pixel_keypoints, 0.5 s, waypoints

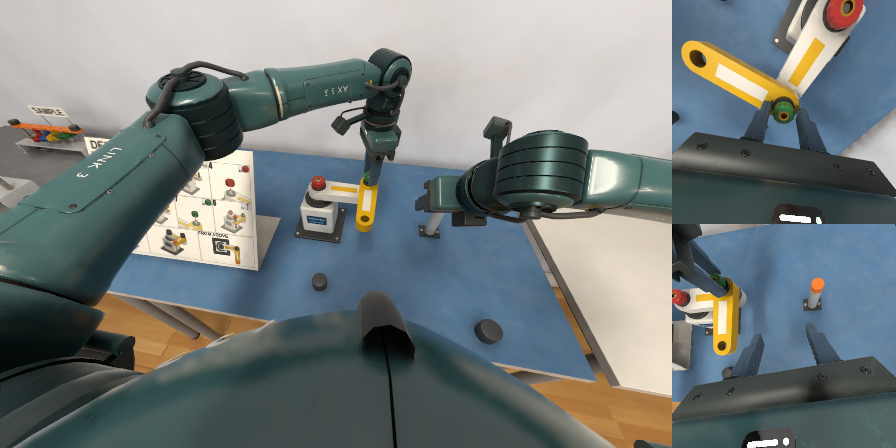R 192 -36 421, 1 6 100, 100 1 -1, 59. L 83 -119 538, -2 65 76, -14 -76 64, 37. Base. Head 9 49. Camera 533, 0 -65 -76

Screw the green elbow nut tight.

R640449500580470500622470500 L542350498533420477534428520 B500499500
